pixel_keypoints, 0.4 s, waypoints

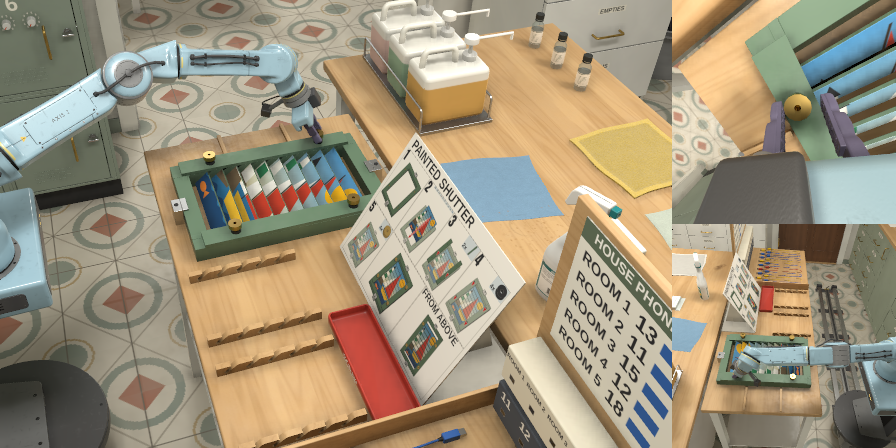R -46 -228 1822, 44 66 61, 3 67 -74, 37. Base. Camera 1968, 2 -74 -67

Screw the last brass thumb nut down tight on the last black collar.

R457292494480341494481361494 B500500500
